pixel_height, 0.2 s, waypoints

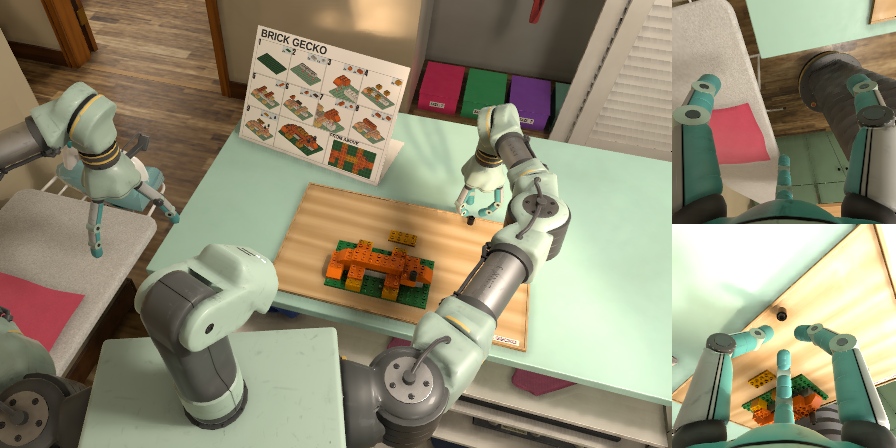R 329 896 821, -1 100 -1, 6 -1 -100, 28, tips 0 -22 147, 19 11 147, -19 11 146. L -369 735 636, 0 100 0, 100 0 7, 142, tips 0 82 147, 71 -41 147, -71 -41 147. Base. Camera 970, 1 76 65, 100 -2 0

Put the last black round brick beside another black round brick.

R474207059501499498499t500500500i500500500m500500500 L127218235500500500500
